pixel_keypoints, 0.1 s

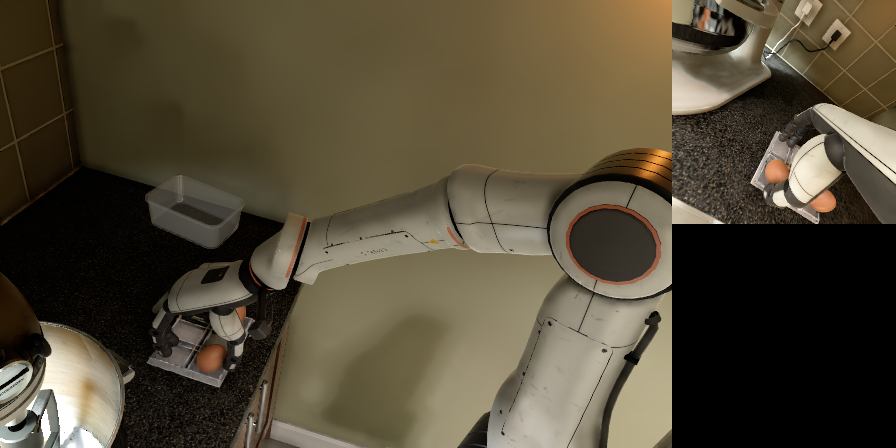R -228 212 842, -18 79 59, -96 -27 6, 84, tips 22 13 177, 33 119 178, 9 119 178, -14 57 94, -30 56 85. Camera 1651, 17 -79 -59

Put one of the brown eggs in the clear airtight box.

R369614501392700502341679499t500509500i500495500m500495500r500500500l500500500
